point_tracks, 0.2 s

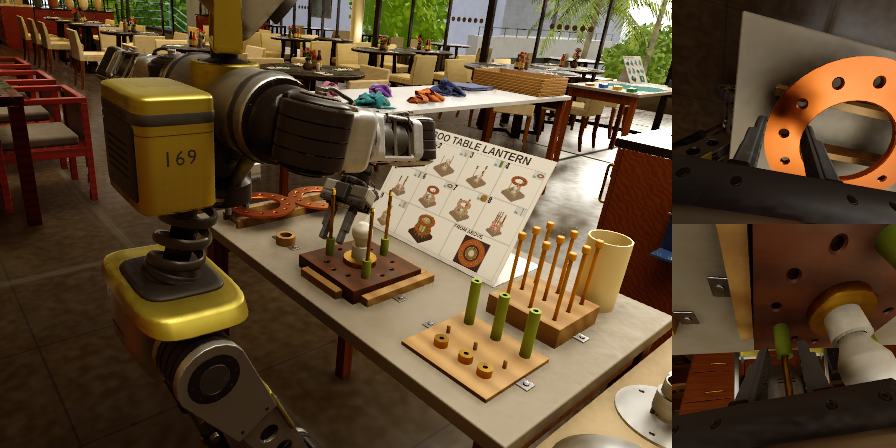R -8 26 1149, -36 92 -16, 85 25 -46, 32. L -257 -41 1348, -7 92 38, 78 -19 60, 39. Base. Camera 1297, 7 -92 -38
0: (350.5, 185.6, 1.168)
1: (321.3, 231.8, 1.161)
2: (341.3, 238.0, 1.137)
10: (236.0, 162.4, 1.303)
11: (246.3, 205.3, 1.366)
12: (225.8, 209.1, 1.331)
base: (0.000, 0.000, 0.000)

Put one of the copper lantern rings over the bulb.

0: (356.4, 166.2, 1.160)
1: (327.4, 212.7, 1.155)
2: (347.6, 218.6, 1.131)
10: (242.5, 148.8, 1.275)
11: (246.1, 194.3, 1.326)
12: (238.7, 195.3, 1.316)
